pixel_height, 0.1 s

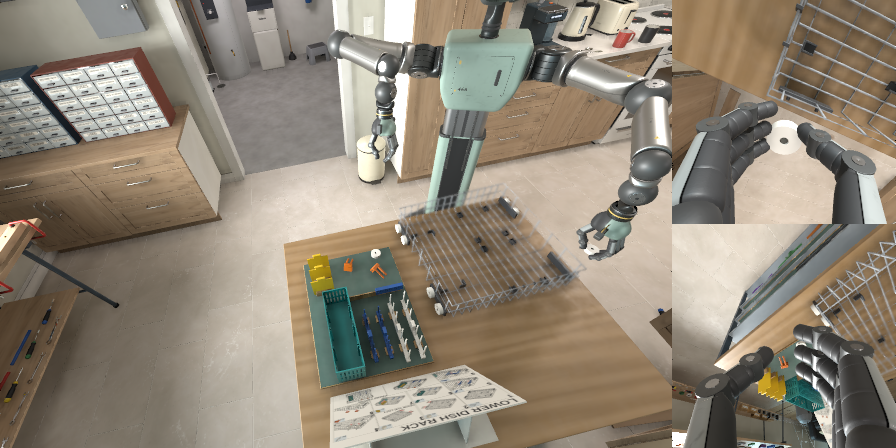R 114 722 980, -6 96 -27, 90 -6 -42, 20, tips 0 -20 145, 23 18 147, 0 18 147, -23 19 147. L 743 852 574, -3 100 -9, -52 6 85, 25, tips 0 23 145, 23 -15 146, 0 -20 146, -23 -21 146. Base. Camera 1014, -7 75 66, 100 10 0

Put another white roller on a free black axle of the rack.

R397158280500493498499t500500499i500500500m500500500r500500500 L590247154489509519485t500493498i500501500m500505498r500506498 B500500500
